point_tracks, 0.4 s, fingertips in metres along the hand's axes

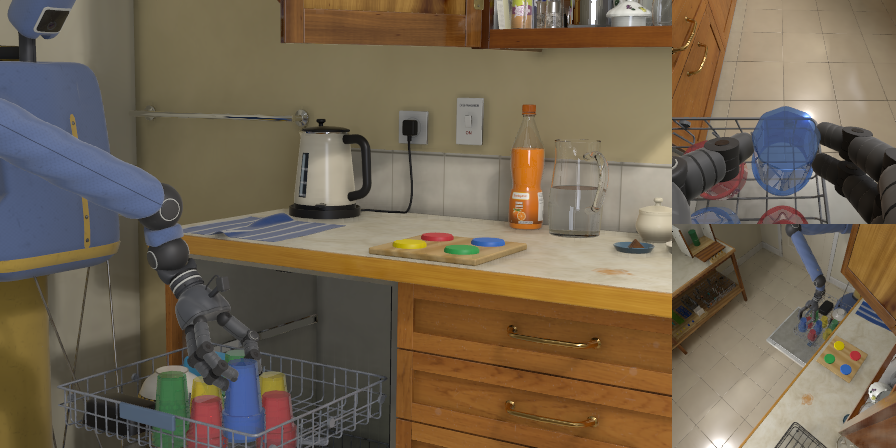R -174 263 1899, 54 79 -31, -62 12 -78, 51, tips 0 -37 176, 15 36 178, -15 37 178. Base. Camera 694, 1 -99 -14
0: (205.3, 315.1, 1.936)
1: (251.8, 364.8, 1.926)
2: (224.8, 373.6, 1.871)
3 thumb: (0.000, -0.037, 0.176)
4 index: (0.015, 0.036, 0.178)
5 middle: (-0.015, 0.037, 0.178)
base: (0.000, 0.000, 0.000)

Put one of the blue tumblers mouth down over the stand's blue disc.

0: (204.8, 291.4, 1.929)
1: (248.7, 342.1, 1.914)
2: (227.3, 348.6, 1.870)
3 thumb: (0.000, -0.027, 0.174)
4 index: (0.015, 0.029, 0.177)
5 middle: (-0.015, 0.029, 0.177)
